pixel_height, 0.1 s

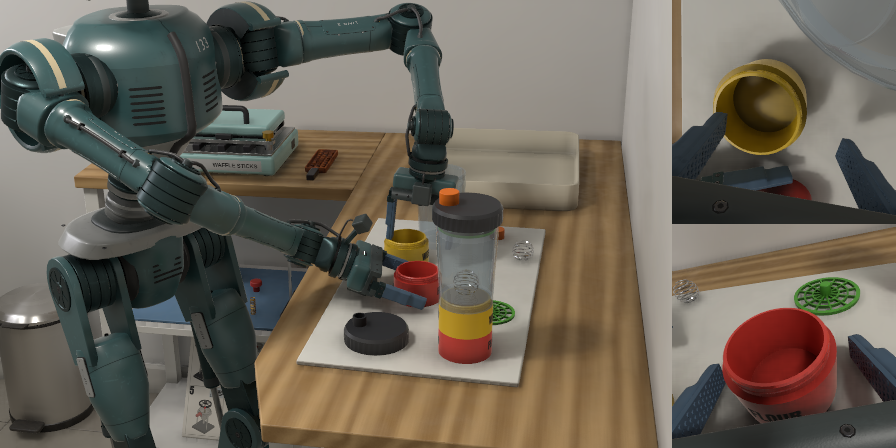R 117 770 1601, 93 38 -5, -5 0 -100, 110. L 130 732 1728, -11 99 0, 96 10 -26, 98. Base. Camera 799, -1 38 93, 100 3 0

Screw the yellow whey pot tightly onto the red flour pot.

R416284031500500500500 L418236067499500495500 B500500500
